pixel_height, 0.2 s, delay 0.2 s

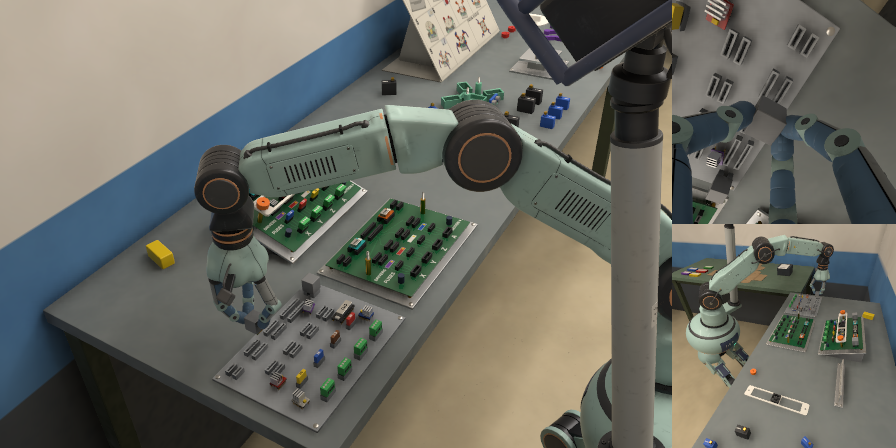R -185 747 802, -1 100 0, -84 -1 54, 12, tips 0 -32 145, 4 2 146, -5 1 146. Base. Camera 820, -3 59 81, 100 6 0

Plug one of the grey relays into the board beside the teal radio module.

R286272080501498499522t500531485i463479460m537480462 B500500500
